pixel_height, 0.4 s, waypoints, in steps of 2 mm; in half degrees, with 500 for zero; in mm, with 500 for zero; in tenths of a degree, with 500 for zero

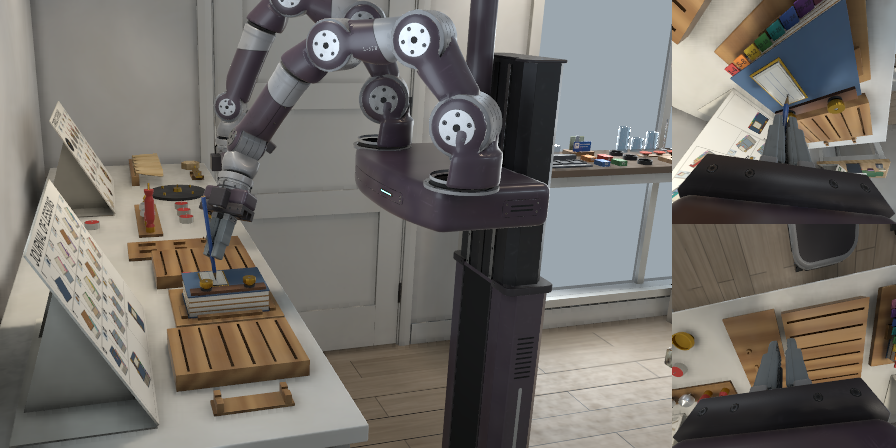R -228 435 1613, 0 100 0, 28 0 -96, 12. L -218 446 1299, -23 85 -48, 90 -1 -44, 7. Base. Camera 1426, 1 28 96, 100 -3 0

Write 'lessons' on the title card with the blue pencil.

R231202496 L212250490501500501493 B500500500
